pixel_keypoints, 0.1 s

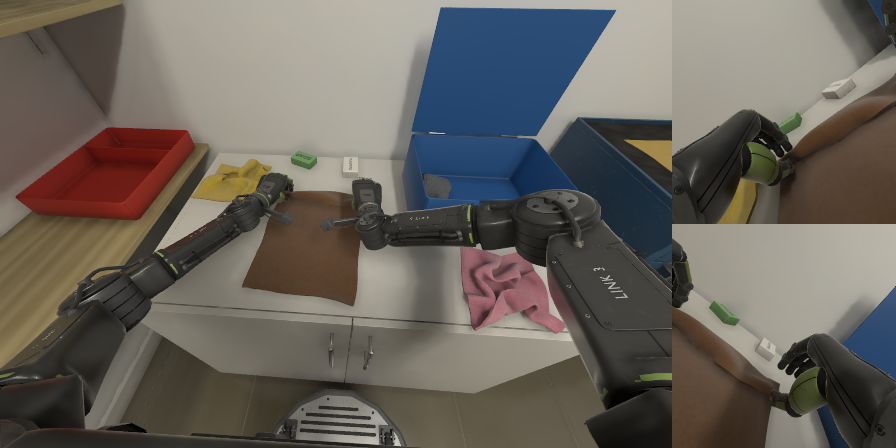R 63 -75 747, -1 7 100, -2 -100 7, 31, tips 15 24 124, 21 70 125, 4 70 125, -12 71 122, -28 73 110. L -153 -101 807, 17 8 98, -23 97 -4, 9, tips 15 -35 124, 21 -59 124, 4 -59 124, -13 -58 121, -27 -60 109. Base. Head 3 49. Camera 574, 0 -66 -75

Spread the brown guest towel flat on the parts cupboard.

R525449500520476500520446500t500500500i500499500m500500500r500500500l500500500 L436438499450460499453443500t500504500i500495501m500496501r500495500l500495500 B500500500 E500500
